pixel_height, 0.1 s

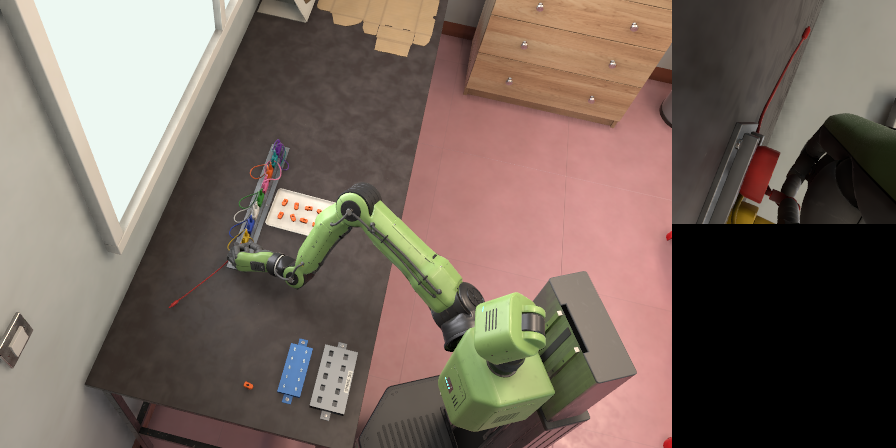R -152 1614 942, -39 29 87, -91 -1 -41, 0, tips 15 41 106, 18 57 109, 6 45 63, -10 43 56. Base. Camera 1669, 6 84 53, 100 -7 0

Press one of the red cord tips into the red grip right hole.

R240245044500500499500t507526477i507472475m500500500r500500500 B500500500
